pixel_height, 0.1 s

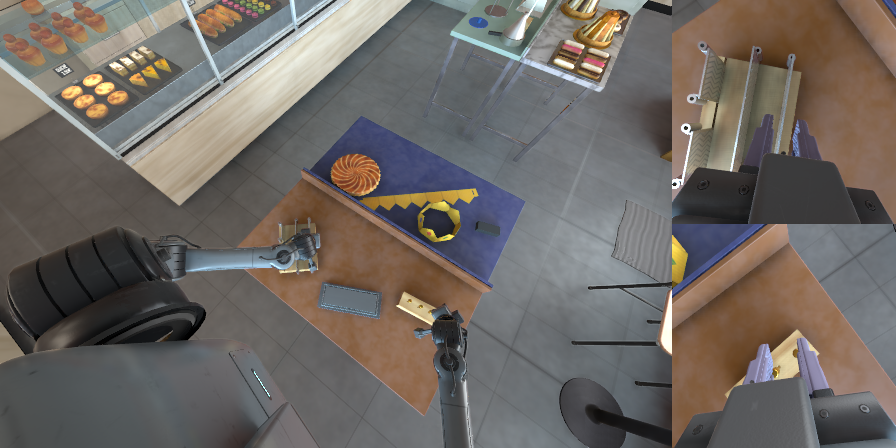R 384 887 55, 42 86 30, 50 6 -87, 32. L -109 897 340, -4 88 48, 100 0 9, 26. Base. Camera 1022, 0 91 41, 100 0 0

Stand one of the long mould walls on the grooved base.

R448314128497490494500 L308237124
